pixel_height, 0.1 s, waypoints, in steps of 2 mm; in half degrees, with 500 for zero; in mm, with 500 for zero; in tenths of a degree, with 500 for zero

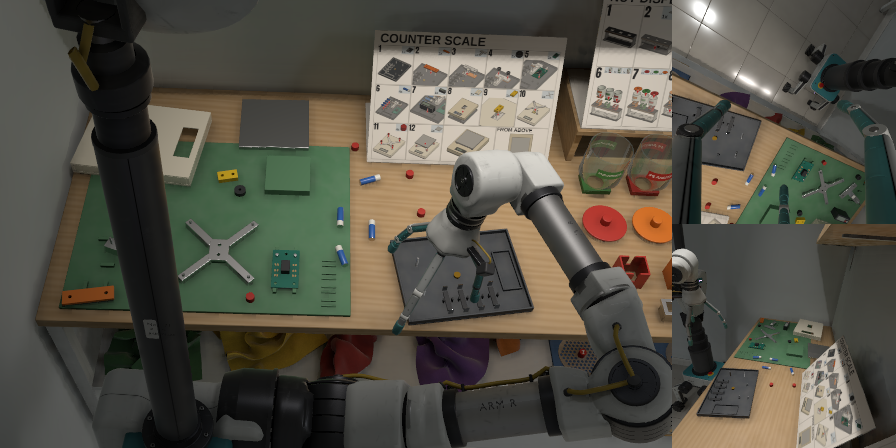R 201 1149 699, -19 98 -6, -98 -19 1, 175, tips 0 -96 200, 83 48 200, -83 48 200. Base. Camera 2161, 4 81 59, 100 -5 0

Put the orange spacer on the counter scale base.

R401312487494486521500i500500500m500500500 B500500500
